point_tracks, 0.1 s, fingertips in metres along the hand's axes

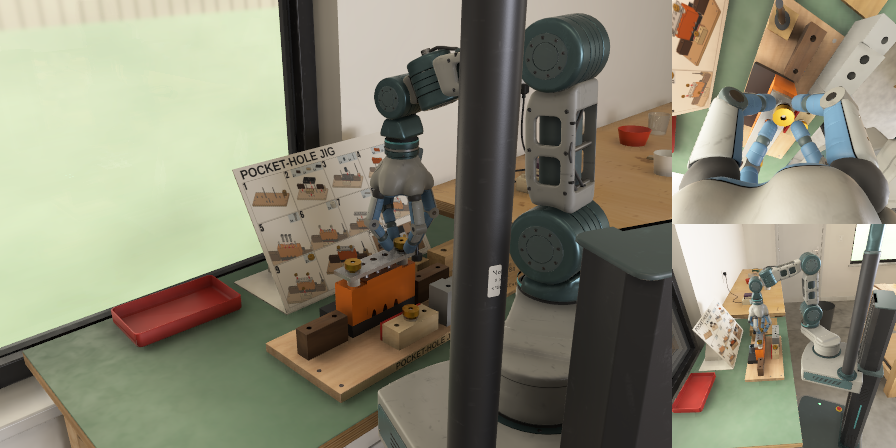R 120 27 1168, 4 93 37, 39 33 -86, 36, tips 0 -28 157, 27 0 157, 0 27 157, -27 0 157. Base. Camera 609, -4 -93 -37
0: (400.8, 175.2, 1.124)
1: (393.7, 232.8, 1.192)
2: (408.3, 243.4, 1.144)
3 thumb: (0.000, -0.028, 0.157)
4 index: (0.027, 0.000, 0.157)
5 middle: (0.000, 0.027, 0.157)
6 ring: (-0.027, 0.000, 0.157)
base: (0.000, 0.000, 0.000)

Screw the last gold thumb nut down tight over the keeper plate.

0: (400.7, 175.2, 1.124)
1: (393.8, 232.8, 1.192)
2: (408.0, 243.3, 1.145)
3 thumb: (0.000, -0.026, 0.157)
4 index: (0.025, 0.000, 0.157)
5 middle: (0.000, 0.025, 0.157)
6 ring: (-0.025, 0.000, 0.157)
